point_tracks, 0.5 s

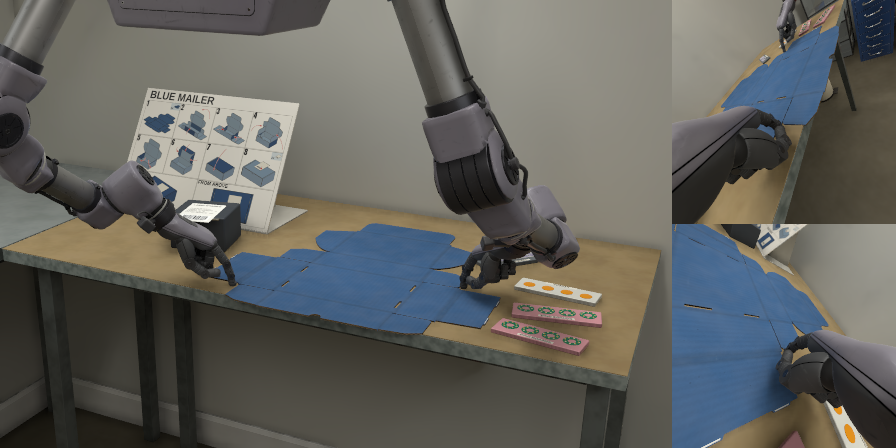R 271 133 1525, -2 94 34, -35 -32 88, 0, tips 33 78 94, 27 111 121, 5 40 64, -11 37 58, -27 36 55. L -254 111 1568, 1 95 32, -94 12 -32, 0, tips 32 -78 95, 26 -108 122, 5 -41 64, -11 -37 59, -27 -36 55. Base. Camera 1415, 1 -95 -32
0: (490.6, 234.3, 1.485)
1: (488.1, 299.0, 1.516)
2: (482.5, 294.6, 1.534)
3: (0.033, 0.078, 0.094)
4: (0.027, 0.111, 0.121)
5: (0.005, 0.040, 0.064)
6: (-0.011, 0.037, 0.058)
7: (-0.027, 0.036, 0.055)
10: (193.6, 221.3, 1.529)
11: (192.4, 283.5, 1.564)
12: (203.1, 282.0, 1.571)
13: (0.032, -0.078, 0.095)
14: (0.026, -0.108, 0.122)
15: (0.005, -0.041, 0.064)
16: (-0.011, -0.037, 0.059)
17: (-0.027, -0.036, 0.055)
base: (0.000, 0.000, 0.000)

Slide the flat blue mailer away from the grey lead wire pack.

0: (476.3, 239.4, 1.464)
1: (474.6, 305.3, 1.494)
2: (469.1, 300.9, 1.511)
4: (0.026, 0.110, 0.121)
7: (-0.027, 0.036, 0.054)
10: (184.3, 226.3, 1.513)
11: (181.7, 289.0, 1.548)
12: (192.5, 287.6, 1.555)
13: (0.033, -0.078, 0.095)
14: (0.026, -0.110, 0.121)
17: (-0.027, -0.036, 0.054)
